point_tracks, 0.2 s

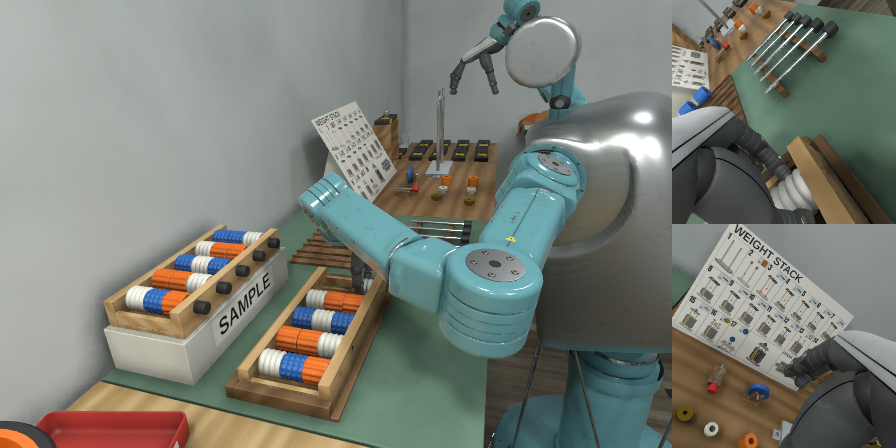R 379 -369 1195, 7 93 37, -80 -18 58, 96, tips 15 -12 123, 21 106 124, 4 106 125. L 50 110 804, 6 93 37, -33 37 -87, 16, tips 15 -26 124, 16 -70 125, 6 -45 63. Base. Camera 447, -7 -93 -37
0: (475.1, 41.9, 1.151)
1: (494.0, 88.9, 1.162)
2: (452.6, 89.0, 1.229)
3: (0.015, -0.012, 0.123)
4: (0.021, 0.106, 0.124)
5: (0.004, 0.106, 0.125)
10: (359.1, 222.2, 0.759)
11: (359.1, 287.3, 0.788)
12: (364.6, 277.6, 0.819)
13: (0.015, -0.026, 0.124)
14: (0.016, -0.070, 0.125)
15: (0.006, -0.045, 0.063)
base: (0.000, 0.000, 0.000)

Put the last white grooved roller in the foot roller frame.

0: (475.1, 41.9, 1.150)
1: (494.0, 88.9, 1.162)
2: (452.6, 89.0, 1.229)
10: (359.1, 222.3, 0.759)
11: (360.4, 285.3, 0.794)
12: (363.6, 279.7, 0.813)
13: (0.016, -0.036, 0.122)
14: (0.016, -0.060, 0.123)
15: (0.007, -0.045, 0.063)
